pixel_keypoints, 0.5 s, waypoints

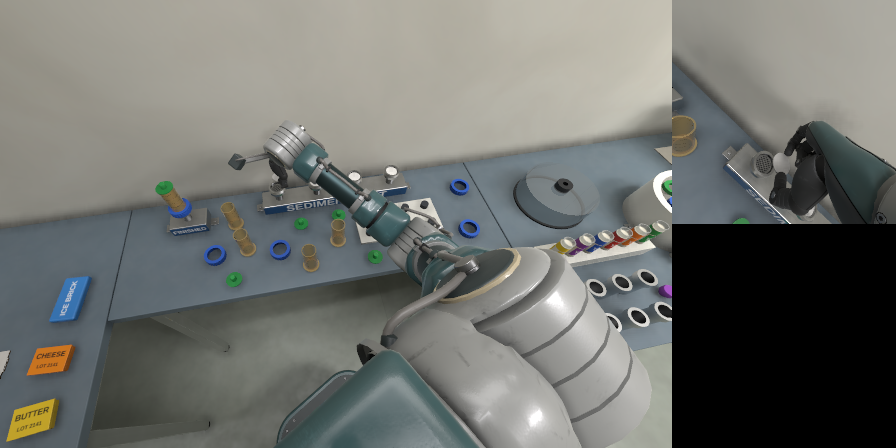R -148 -124 771, -1 54 84, -37 -79 50, 15, tips 17 25 107, 17 66 108, 6 45 64, -10 42 57, -22 41 52. Base. Head -38 58. Camera 709, 0 -53 -85

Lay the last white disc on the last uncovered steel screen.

R429380506438435511437427501t500502498i501495498m500500500r500500500l500500500 B500500500 E503498
